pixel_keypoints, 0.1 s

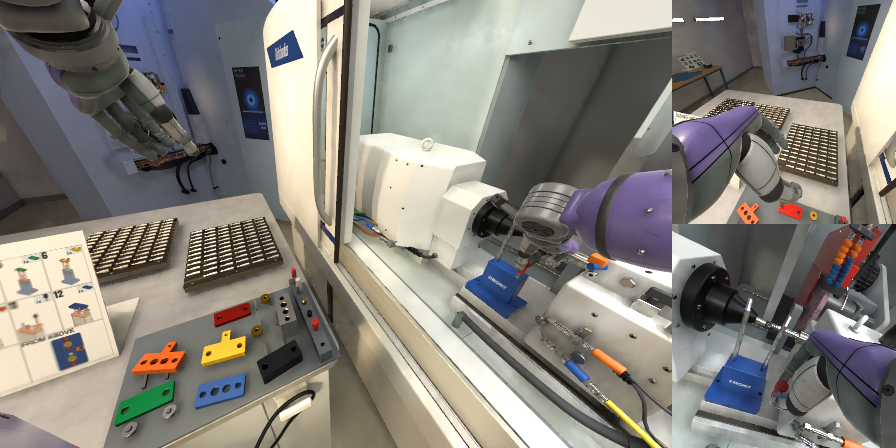R 441 93 519, 3 75 66, 96 -21 19, 5, tips 15 33 124, 16 61 125, 7 45 63, -10 43 56. L -238 -118 331, 25 52 82, 87 25 -43, 52, tips 15 -13 124, 21 -80 126, 4 -80 125, -12 -81 122. Base. Head 15 31. Camera 1457, 0 -86 -52

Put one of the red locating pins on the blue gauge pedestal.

R712531569680582561685579558t501510497i502490497m500500500r500500500 L244241501355384498326377503t500500500i500501500m500500500r500501500 B500500500
